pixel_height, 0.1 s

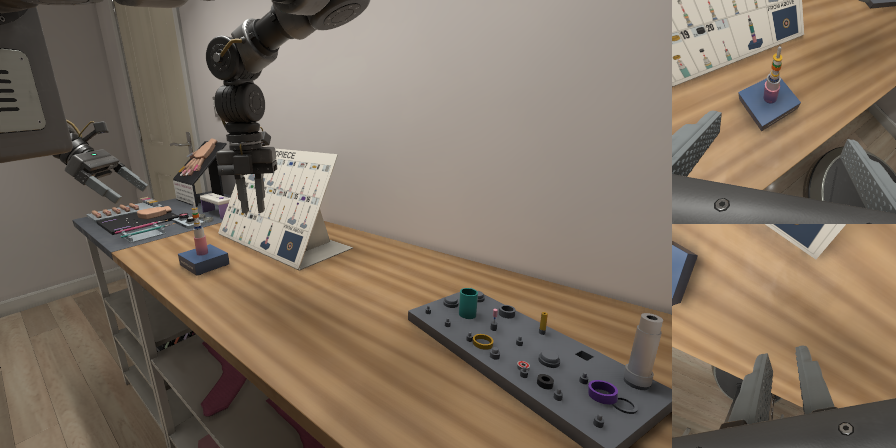R -185 203 767, 0 100 0, 100 0 -4, 23. L -506 180 883, 74 68 -1, -2 0 -100, 110. Camera 390, -2 31 95, 100 5 0

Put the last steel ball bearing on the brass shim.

R272214177500504500500 L128190210
